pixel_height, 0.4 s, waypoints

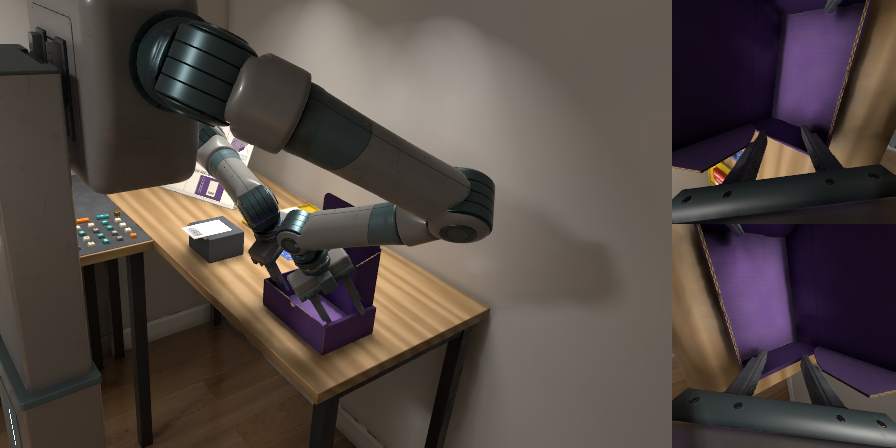R 91 696 1032, 46 86 22, 81 -50 30, 62. L -41 695 1192, 30 86 41, -45 51 -73, 63. Base. Camera 766, 4 42 91, 100 -10 0

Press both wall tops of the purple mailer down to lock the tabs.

R346325050497500498498 L287280051501500505498 B499499500
